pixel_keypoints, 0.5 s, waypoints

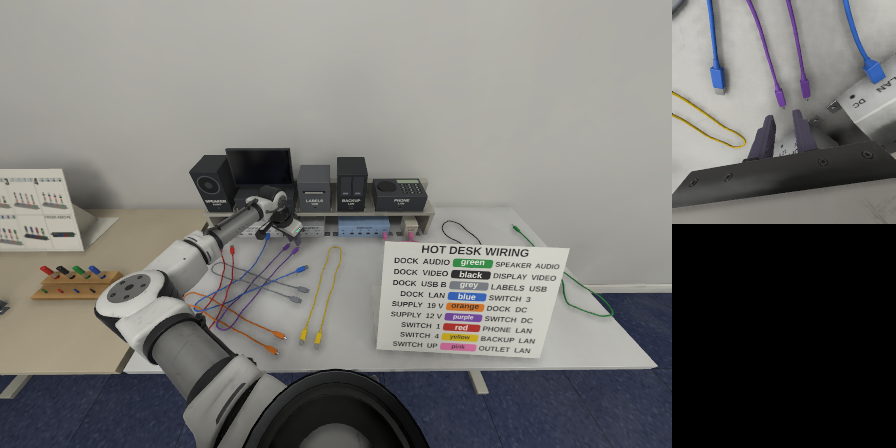R -151 58 812, 13 58 80, -82 -39 41, 25. Base. Head 0 43. Camera 655, 0 -73 -68

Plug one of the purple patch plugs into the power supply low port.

R447511534462541530453534529 B500500500
